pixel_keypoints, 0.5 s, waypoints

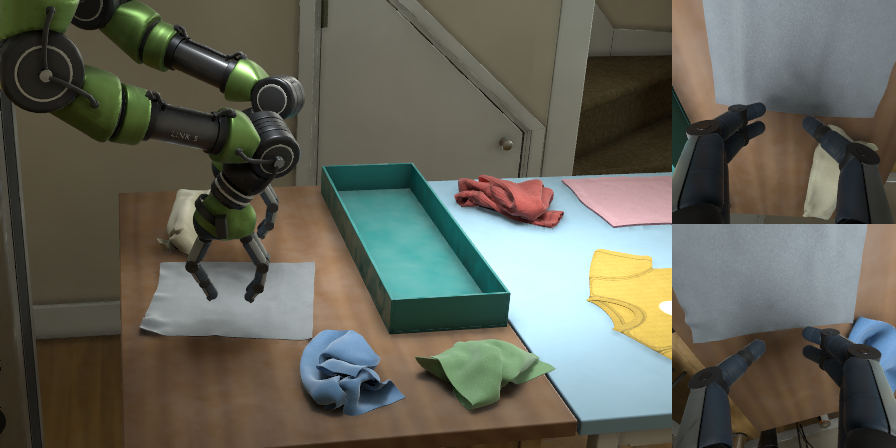R -156 97 1564, 4 92 39, 100 -3 -3, 40, tips 0 -29 146, 12 28 147, -12 28 146. L -154 6 1778, 4 92 39, -100 5 -1, 40, tips 0 29 145, 12 -28 146, -12 -28 147. Base. Camera 788, 4 -92 -39

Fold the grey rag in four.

R386520514370628513406629515t500500500i500500500m500500500 L401438511387534511418536511t500500500i500500500m500499500 B500500500
